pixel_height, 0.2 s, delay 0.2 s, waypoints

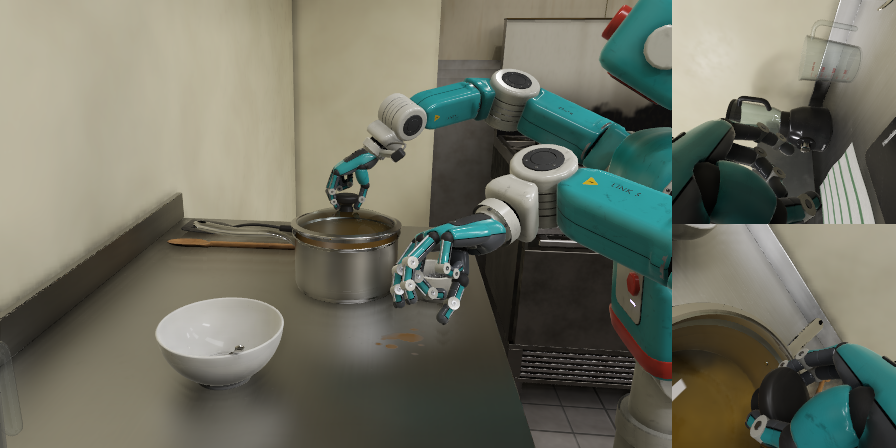R 18 257 886, -6 100 -7, -100 -6 -5, 20, tips 12 15 81, 15 46 82, 2 43 82, -6 28 37, -14 28 34. L 75 214 433, -29 79 -54, 90 42 12, 14, tips 10 -14 82, 14 -53 82, 4 -23 65, -8 -53 80, -12 -22 41. Camera 396, 0 31 95, 100 0 0

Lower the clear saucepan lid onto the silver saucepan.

R346208131499501500484t499521493i499491498m502483491r500499501l500499500 L425305181500500500499t500500500i500500500m500500501l500500500
